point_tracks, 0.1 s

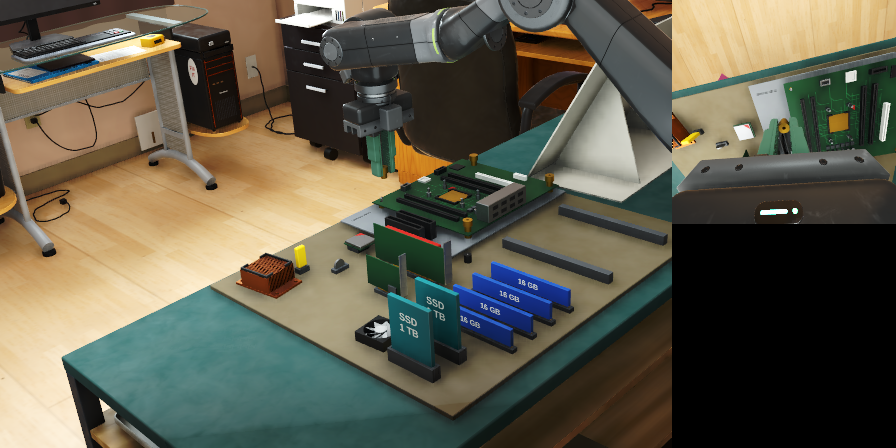R 79 -96 1490, 10 90 43, 82 -32 48, 15. Base. Camera 670, -10 -90 -43
0: (376.2, 97.4, 1.439)
1: (373.9, 168.8, 1.482)
2: (390.3, 162.8, 1.499)
base: (0.000, 0.000, 0.000)

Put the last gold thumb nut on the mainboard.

0: (374.2, 95.8, 1.462)
1: (375.3, 165.0, 1.507)
2: (383.7, 161.4, 1.519)
